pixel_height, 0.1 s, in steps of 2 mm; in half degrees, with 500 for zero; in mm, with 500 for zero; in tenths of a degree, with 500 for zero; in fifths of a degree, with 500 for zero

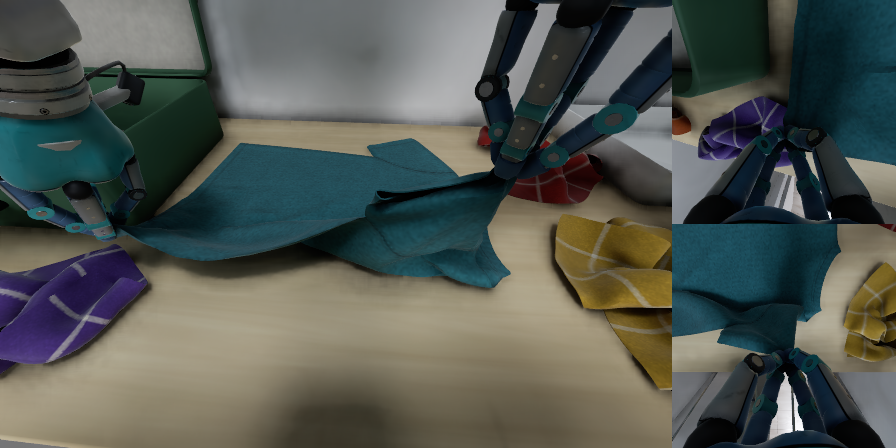R 123 81 149, 0 100 0, 65 0 -76, 0, tips 0 -6 124, 7 0 125, 0 7 126, -5 0 128. L -240 174 175, -31 95 2, 72 22 66, 0, tips 0 8 124, 4 0 126, 0 -5 124, -8 0 127. Base. Head -8 45. Camera 1053, 0 71 71, 100 0 0

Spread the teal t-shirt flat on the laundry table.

R524156486500500500500t500529476i460500460m500460459r548500456 L093232438t500471476i458500458m500537461r546500457 B500500500
